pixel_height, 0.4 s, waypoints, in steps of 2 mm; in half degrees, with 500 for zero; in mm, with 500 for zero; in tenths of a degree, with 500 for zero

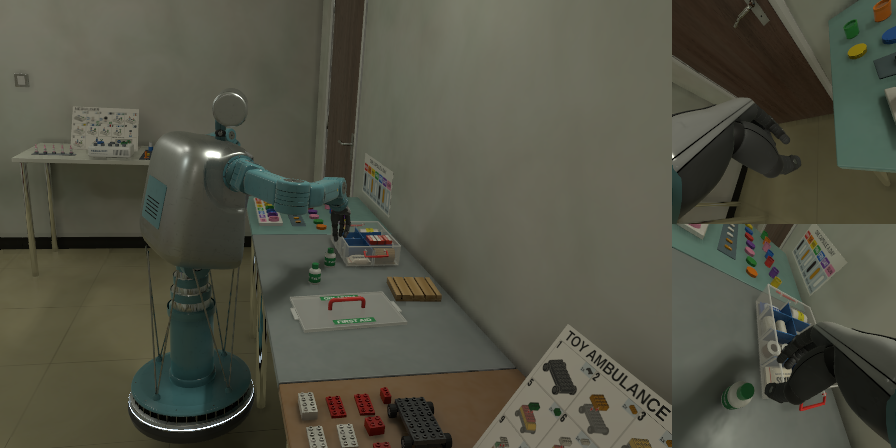R 50 593 1754, 1 100 1, 41 -1 91, 35, tips 15 22 125, 21 72 125, 4 72 125. L -418 591 2641, 1 100 0, -67 1 -74, 12, tips 15 -28 124, 15 -66 126, 6 -43 74. Base. Camera 1482, 2 30 95, 100 -7 0

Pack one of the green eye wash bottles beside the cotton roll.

R321245445500448500501t500500500m500500500 L245172446500500500499t500500500i500500500m500500500
